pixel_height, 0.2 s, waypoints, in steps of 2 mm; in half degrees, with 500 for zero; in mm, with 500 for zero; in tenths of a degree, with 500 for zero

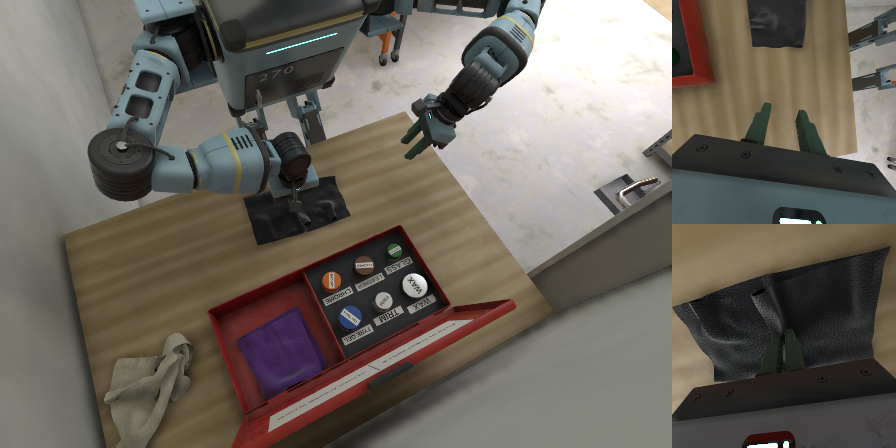R -66 848 481, 0 100 -1, -94 0 -35, 6. L 209 712 570, -42 91 -4, -11 -1 99, 36. Base. Camera 1690, 4 89 45, 100 -5 0

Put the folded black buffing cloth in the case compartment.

R294201428500500500501 L408146489 B500500500
